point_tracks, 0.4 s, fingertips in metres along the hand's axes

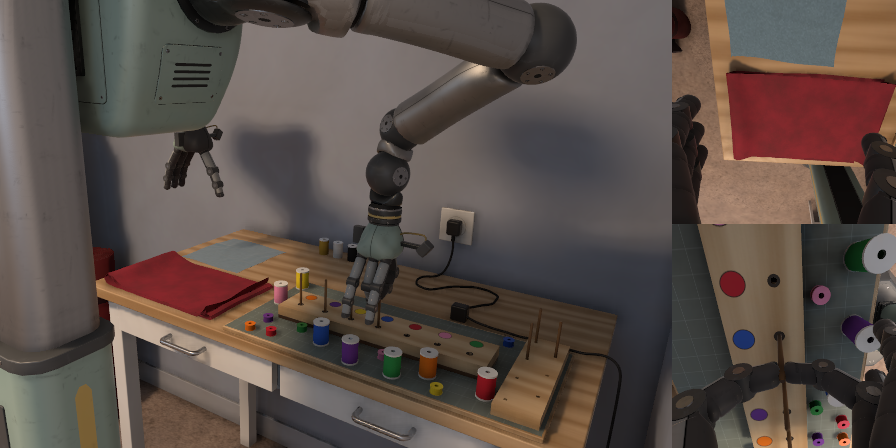R 77 139 991, -5 97 23, -51 17 -84, 0, tips 0 -11 129, 23 78 145, 0 6 130, -23 78 145. L -335 -91 1298, -3 96 28, 85 18 -50, 126, tips 0 76 145, 23 -74 147, 0 -74 147, -23 -74 147. Base. Camera 501, 3 -96 -28
0: (382.0, 235.6, 0.962)
1: (379.5, 297.4, 0.999)
2: (374.6, 300.5, 0.982)
3 thumb: (0.000, -0.011, 0.129)
4 index: (0.023, 0.078, 0.145)
5 middle: (0.000, 0.006, 0.130)
6 ring: (-0.023, 0.078, 0.145)
10: (192.9, 134.7, 1.264)
11: (217.5, 189.4, 1.261)
12: (173.7, 180.9, 1.334)
13 thumb: (0.000, 0.076, 0.145)
14 index: (0.023, -0.074, 0.147)
15 middle: (0.000, -0.074, 0.147)
16 ring: (-0.023, -0.074, 0.147)
base: (0.000, 0.000, 0.000)

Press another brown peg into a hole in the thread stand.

0: (382.3, 240.6, 0.965)
1: (379.8, 302.0, 1.001)
2: (374.9, 305.3, 0.984)
3 thumb: (0.000, -0.009, 0.127)
5 middle: (0.000, 0.002, 0.127)
6 ring: (-0.023, 0.078, 0.144)
10: (193.0, 134.7, 1.264)
11: (217.6, 189.5, 1.261)
12: (173.8, 180.9, 1.334)
